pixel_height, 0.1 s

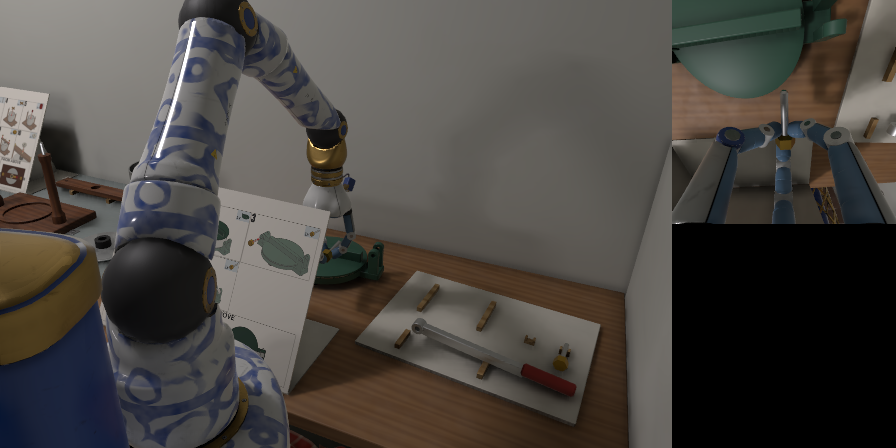R -11 531 943, 1 100 -3, 52 -3 -85, 12, tips 0 -11 145, 11 6 144, -16 9 146. Base. Camera 640, 1 44 90, 100 -1 0

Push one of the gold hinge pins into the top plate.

R303246109499499501488t498510494i484501493m526483481
